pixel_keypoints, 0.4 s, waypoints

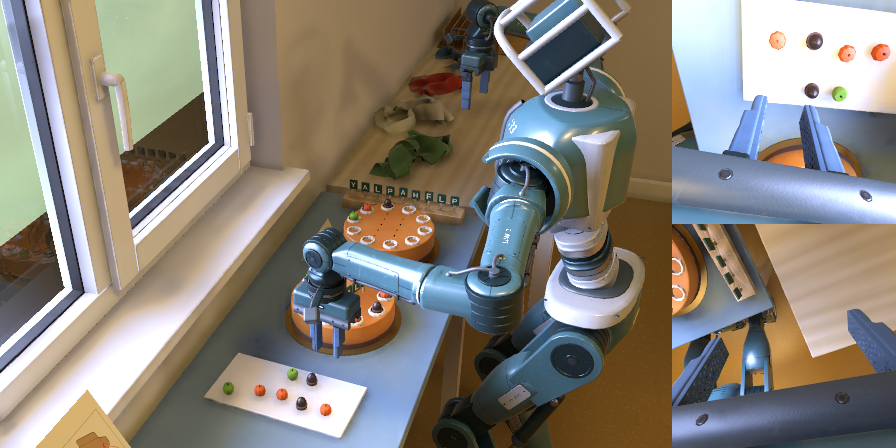R 346 -318 2020, 1 86 51, 50 -45 74, 110. L -15 221 1467, 1 85 52, -87 -25 43, 31. Base. Camera 1070, -1 -86 -51

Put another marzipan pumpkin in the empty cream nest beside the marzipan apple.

R641239500 L488667496476737495500751495
